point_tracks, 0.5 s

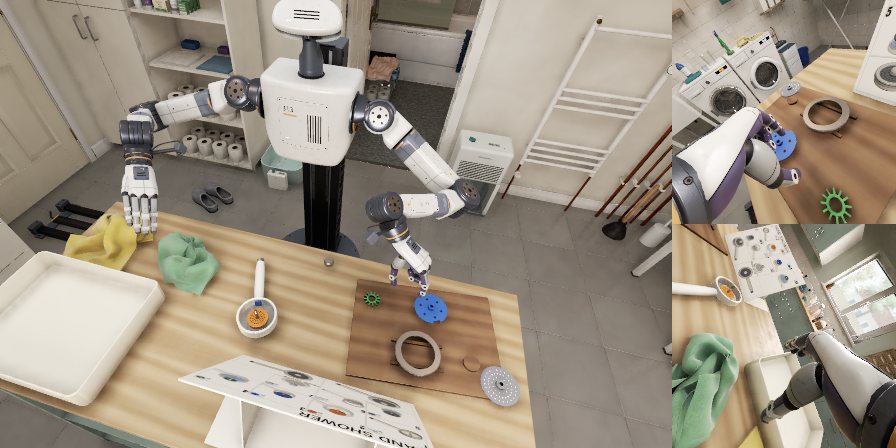R -489 -13 882, -20 89 40, 49 44 -75, 96, tips 15 -12 123, 21 106 124, 4 106 125, -13 107 122, -28 104 102. L 186 164 876, -7 84 54, -84 -33 42, 39, tips 15 -10 124, 15 -83 125, 6 -44 74, -10 -40 66, -21 -39 60. Base. Camera 845, 4 -69 -73
0: (146.6, 174.5, 0.833)
1: (146.3, 209.0, 0.925)
2: (149.8, 228.3, 0.838)
3: (0.015, -0.012, 0.123)
4: (0.021, 0.106, 0.124)
5: (0.004, 0.106, 0.125)
6: (-0.013, 0.107, 0.122)
7: (-0.028, 0.104, 0.102)
10: (415.6, 249.4, 0.811)
11: (396.2, 281.6, 0.888)
12: (417.2, 291.0, 0.863)
13: (0.015, -0.010, 0.124)
14: (0.015, -0.083, 0.125)
15: (0.006, -0.044, 0.074)
16: (-0.010, -0.040, 0.066)
17: (-0.021, -0.039, 0.060)
base: (0.000, 0.000, 0.000)

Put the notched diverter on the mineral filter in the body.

0: (146.4, 174.5, 0.833)
1: (146.1, 209.0, 0.925)
2: (149.6, 228.3, 0.838)
10: (440.1, 247.2, 0.819)
11: (421.8, 282.0, 0.891)
12: (445.0, 285.5, 0.878)
13: (0.015, -0.009, 0.124)
15: (0.006, -0.044, 0.073)
17: (-0.021, -0.039, 0.059)
